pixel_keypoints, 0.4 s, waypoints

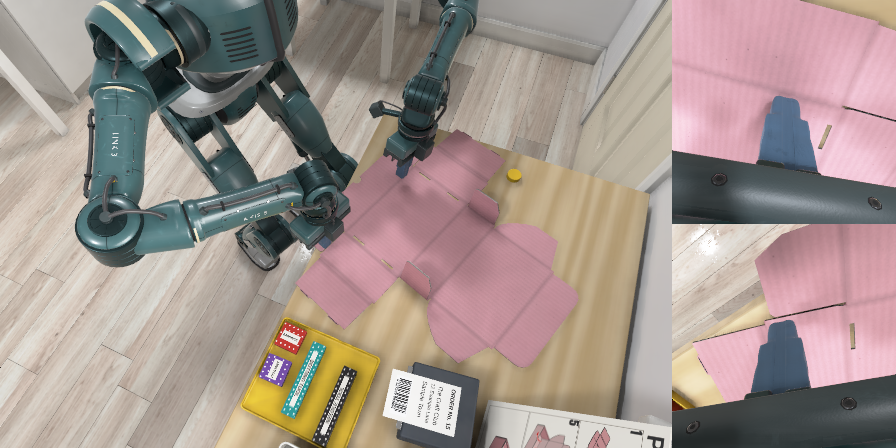R -23 34 914, 5 47 88, 69 -65 31, 0. L 144 -115 989, -7 56 83, 69 -57 44, 0. Base. Camera 865, -4 -47 -88

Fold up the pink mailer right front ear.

R463488535464537530473525532 L559357542554410540546419537 B500500500
